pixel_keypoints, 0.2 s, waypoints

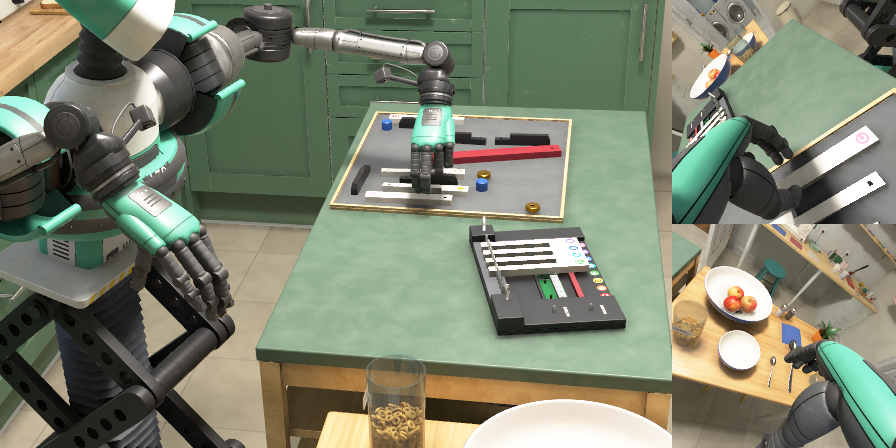R -178 76 1275, 5 89 46, 89 17 -42, 96, tips 15 -12 123, 21 106 124, 4 106 125, -13 107 122, -28 104 102. L 160 -78 2019, 5 89 46, 20 -46 87, 32, tips 15 -23 125, 23 -70 125, 6 -71 126, -10 -40 66, -21 -39 60. Base. Camera 915, -4 -89 -46

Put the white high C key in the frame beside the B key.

R332457500t500500500 L587349503589432502586448504t500500500i500500500m500501500r500500500l500500499 B500500500
